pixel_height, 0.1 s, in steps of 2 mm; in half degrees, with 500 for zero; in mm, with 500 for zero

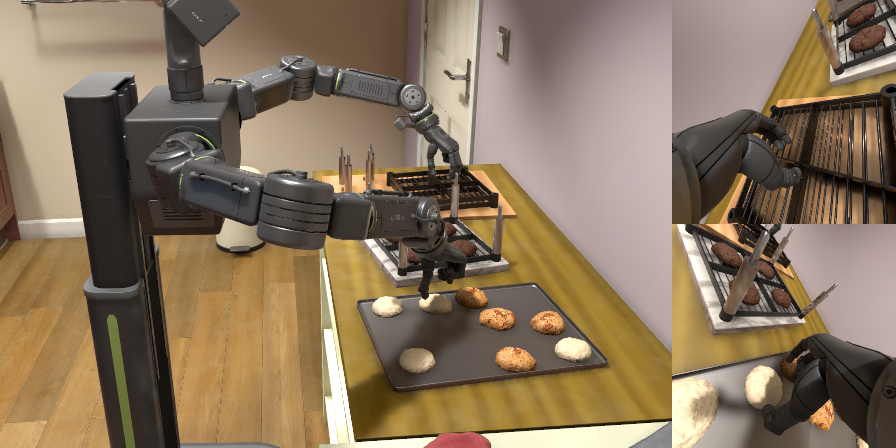R 179 647 1204, 0 100 0, 68 0 73, 43, tips 12 1 99, 12 77 100, 5 37 62, -8 34 56, -18 32 50. L 258 621 1759, 0 100 0, -83 0 55, 33, tips 13 -17 104, 20 -62 105, 6 -62 105, -8 -33 56, -18 -32 50. Camera 1551, 0 39 92, 100 1 0

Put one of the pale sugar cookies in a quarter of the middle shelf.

R437287452500500500499t500500500i500500500m500500500r500500499l500500500 L441180456500500500500t500500500i500501500m500500500r500500499l501500499
